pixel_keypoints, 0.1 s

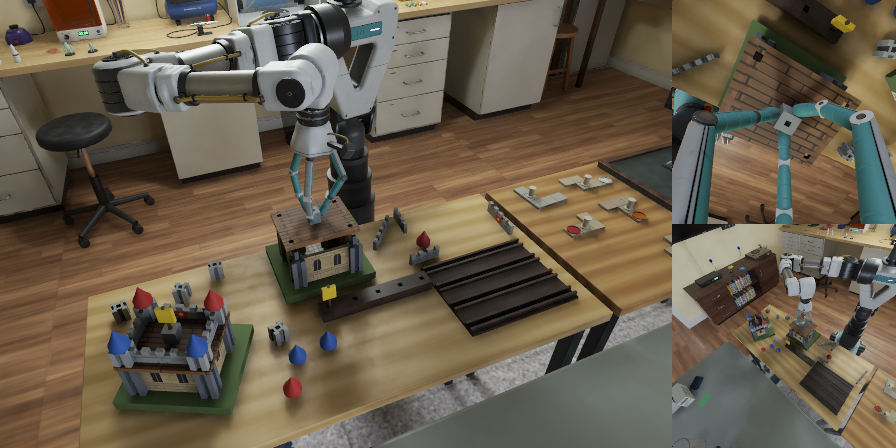R -42 -24 961, -1 80 61, -94 20 -27, 19, tips 0 -12 198, 16 9 199, -16 9 199. Base. Camera 720, -4 -79 -61

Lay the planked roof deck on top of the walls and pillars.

R482410500487485497476489501t501509497i476492491m522490492 B500500500
